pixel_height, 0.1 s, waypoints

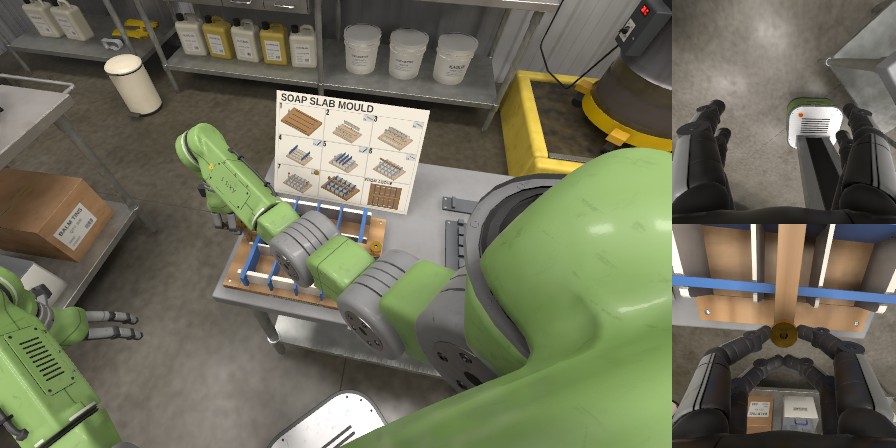R -260 681 478, 0 100 0, -10 0 -100, 24, tips 19 -20 147, 18 20 146, -18 5 142, -18 -8 142. L -466 646 152, 0 100 0, 84 0 55, 126, tips 18 74 147, 18 -74 147, -18 -74 147, -18 74 147. Base. Head -33 55. Camera 773, 0 82 57, 100 0 0

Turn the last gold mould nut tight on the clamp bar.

R237218092500557500485t500508498i500489496m500503502r500498502 L093348128 B500500500 E501500
